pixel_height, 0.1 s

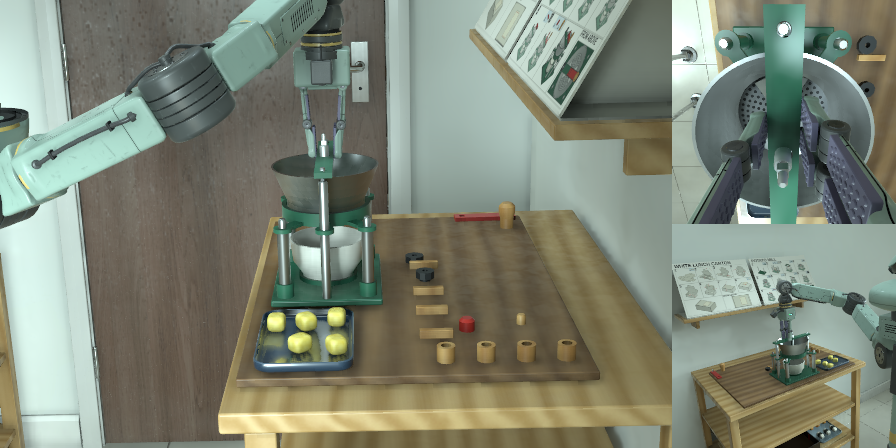R -28 360 1622, 0 100 0, 100 0 -2, 25. Base. Camera 589, -1 29 96, 100 3 0

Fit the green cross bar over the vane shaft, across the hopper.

R324148222500500500475 B500500500
